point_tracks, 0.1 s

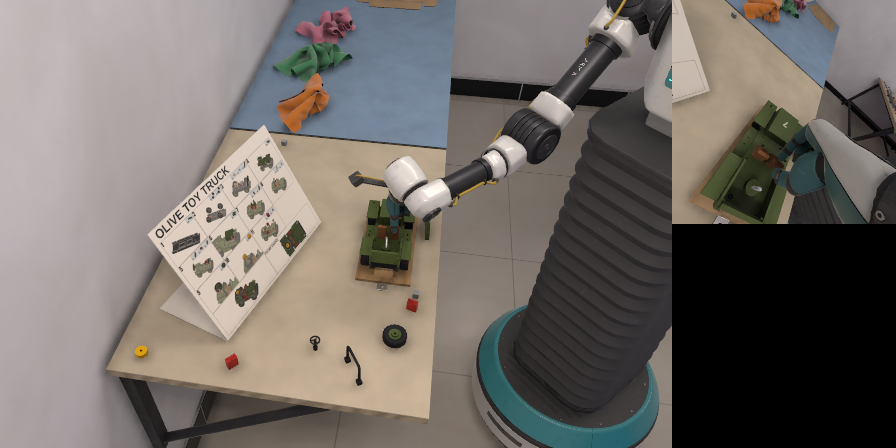R 140 1 1410, -1 80 59, 17 -58 79, 5, tips 15 33 125, 16 60 125, 6 44 75, -10 41 66, -22 39 59. Base. Camera 1877, -1 -72 -70
0: (397.8, 180.3, 1.339)
1: (393.5, 226.3, 1.400)
2: (394.5, 220.3, 1.420)
3: (0.015, 0.033, 0.125)
4: (0.016, 0.060, 0.125)
5: (0.006, 0.044, 0.075)
6: (-0.010, 0.041, 0.066)
7: (-0.022, 0.039, 0.059)
base: (0.000, 0.000, 0.000)

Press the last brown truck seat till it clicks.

0: (397.2, 186.9, 1.352)
1: (392.9, 232.3, 1.413)
2: (393.9, 226.1, 1.433)
3: (0.015, 0.033, 0.124)
4: (0.015, 0.061, 0.126)
7: (-0.022, 0.040, 0.059)
